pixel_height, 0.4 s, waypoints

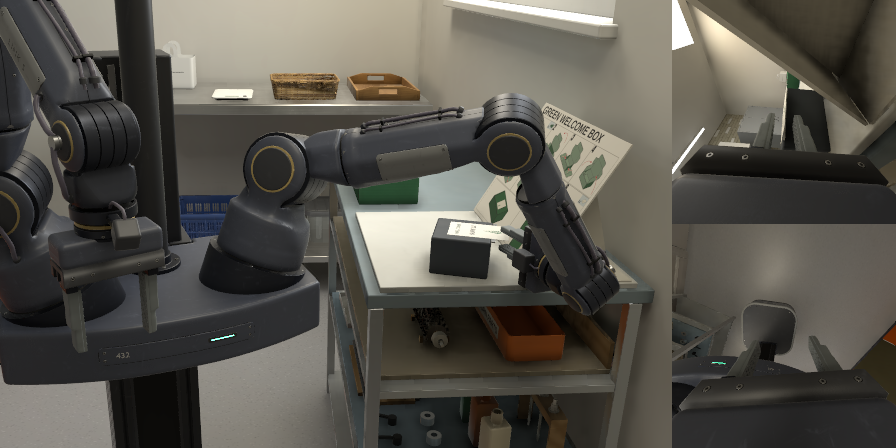R -244 387 714, 0 100 0, -81 0 -59, 70. L 328 466 1232, -38 -1 93, -1 100 0, 26. Base. Camera 554, 1 34 94, 100 -2 0

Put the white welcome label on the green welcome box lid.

R115329167 L506239087499500500474 B500500500
